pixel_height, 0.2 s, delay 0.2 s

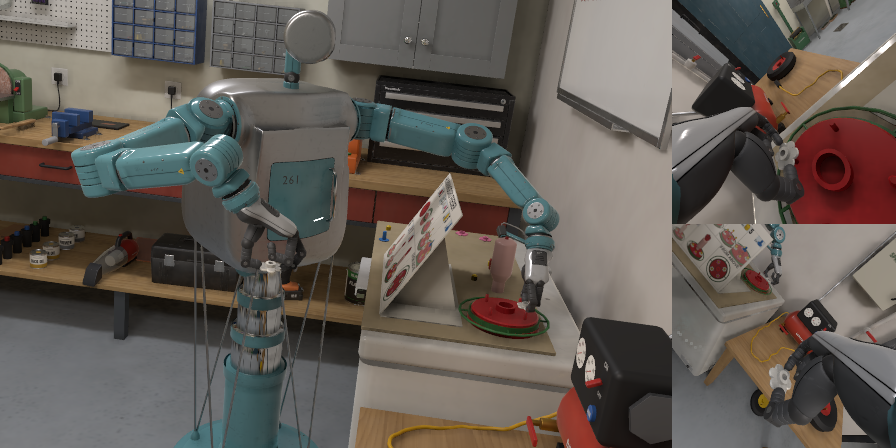R -66 455 1156, 0 100 0, 99 0 11, 19, tips 17 22 106, 17 69 108, 7 43 68. L 501 614 1484, -1 100 0, 9 0 100, 21, tips 16 -21 107, 17 -72 108, 6 -44 68. Base. Camera 682, 3 29 96, 99 -10 0

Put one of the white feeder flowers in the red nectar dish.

R270271227500500500498t500501499i501498499m500500500 L526309066499500500496t500498499i500503499m500500500 B500500500
